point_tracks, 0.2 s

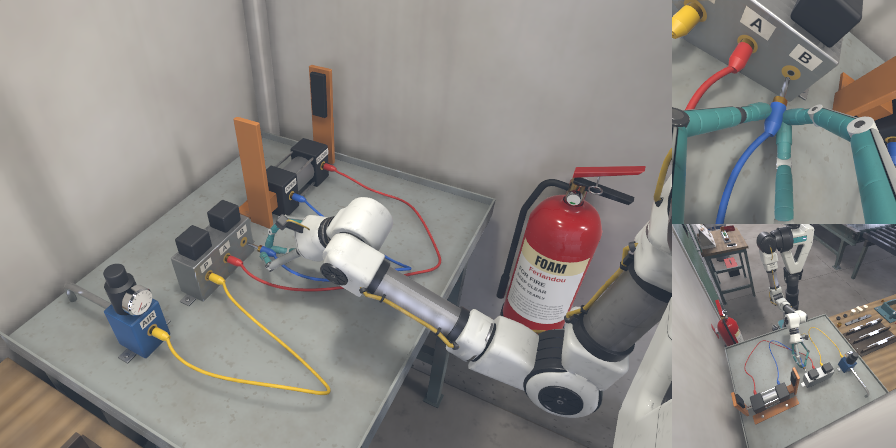R -134 49 1040, -61 15 77, 54 -64 55, 6, tips 0 -20 197, 3 2 199, -3 2 200. Base. Camera 763, -2 -76 -65
0: (302.7, 239.7, 0.947)
1: (265.6, 251.3, 1.033)
2: (273.3, 242.9, 1.047)
3: (0.000, -0.020, 0.197)
4: (0.003, 0.002, 0.199)
5: (-0.003, 0.002, 0.200)
base: (0.000, 0.000, 0.000)

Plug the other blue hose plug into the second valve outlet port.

0: (300.0, 238.4, 0.947)
1: (258.6, 257.0, 1.024)
2: (277.5, 236.7, 1.058)
3: (0.000, 0.005, 0.188)
4: (-0.034, -0.019, 0.176)
5: (0.034, -0.019, 0.176)
